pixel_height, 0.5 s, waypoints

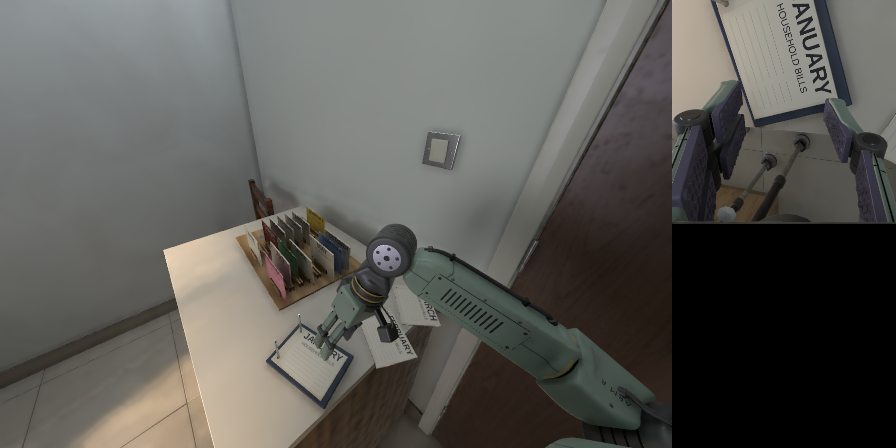R 1 441 284, -36 93 -1, 75 29 59, 59. Base. Camera 551, 0 50 86, 100 0 0

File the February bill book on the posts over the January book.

R401355081492540557460
